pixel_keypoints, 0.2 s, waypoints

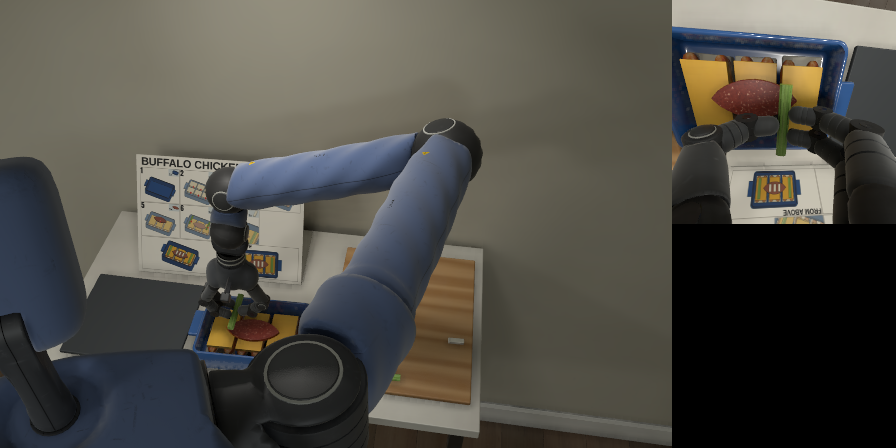R -227 199 1581, -5 71 70, -99 -14 6, 9, tips 0 -17 158, 15 15 159, -15 14 159. Camera 1332, -2 -72 -70

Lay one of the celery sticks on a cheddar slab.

R381582496388635497379633496t500505498i500496498m500496498
